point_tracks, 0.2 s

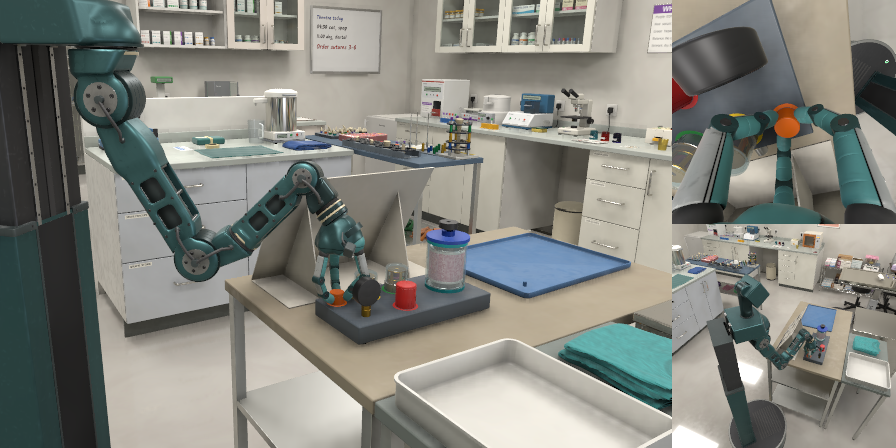R 6 140 1200, -1 97 26, -95 -9 31, 22, tips 0 -16 150, 19 11 151, -17 10 151. Base. Camera 508, 1 -97 -26
0: (338.5, 235.3, 1.169)
1: (347.8, 294.1, 1.193)
2: (327.9, 291.5, 1.206)
3: (0.000, -0.016, 0.150)
4: (0.019, 0.011, 0.151)
5: (-0.017, 0.010, 0.151)
base: (0.000, 0.000, 0.000)

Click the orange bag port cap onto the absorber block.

0: (338.5, 235.2, 1.169)
1: (348.0, 294.0, 1.193)
2: (327.9, 291.4, 1.206)
3: (0.000, -0.018, 0.150)
4: (0.020, 0.011, 0.151)
5: (-0.018, 0.010, 0.151)
